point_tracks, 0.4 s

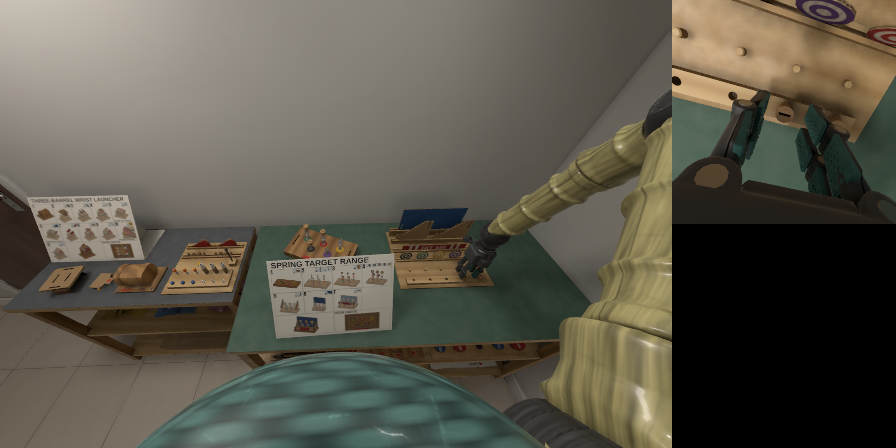R 538 194 920, 0 71 71, 100 -2 2, 42. Base. Camera 1665, 0 -70 -71
0: (479.2, 252.4, 0.835)
1: (458.5, 270.5, 0.920)
2: (473.5, 270.1, 0.921)
base: (0.000, 0.000, 0.000)

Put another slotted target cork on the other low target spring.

0: (479.2, 254.8, 0.838)
1: (458.4, 272.4, 0.923)
2: (473.4, 272.1, 0.924)
